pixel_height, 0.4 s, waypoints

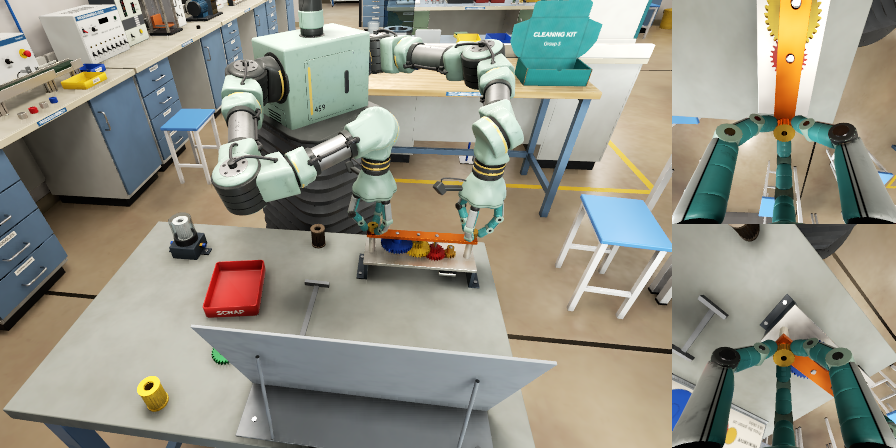R 69 552 708, -1 100 0, 100 1 8, 19, tips 0 -17 147, 15 9 146, -16 9 146. L 291 552 676, 0 100 1, -45 -1 89, 19, tips 0 18 147, 15 -9 146, -15 -9 147. Base. Camera 687, -2 61 79, 100 3 0

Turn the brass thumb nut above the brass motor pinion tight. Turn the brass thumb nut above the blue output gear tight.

R372223137500441500509t500495500i503502500m497502500 L472229138500441499509t500504500i503498500m496498500 B500500500
